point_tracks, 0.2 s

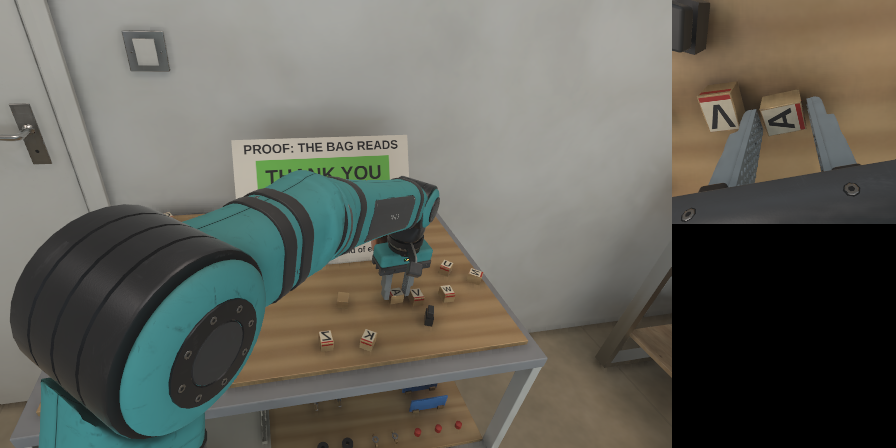R 129 146 859, -5 83 56, -95 12 -27, 37. Camera 631, 5 -83 -56
0: (402.8, 246.6, 0.791)
1: (406.5, 288.4, 0.866)
2: (382.5, 292.9, 0.851)

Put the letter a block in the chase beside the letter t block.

0: (402.9, 246.5, 0.791)
1: (403.1, 289.0, 0.863)
2: (386.2, 292.1, 0.853)
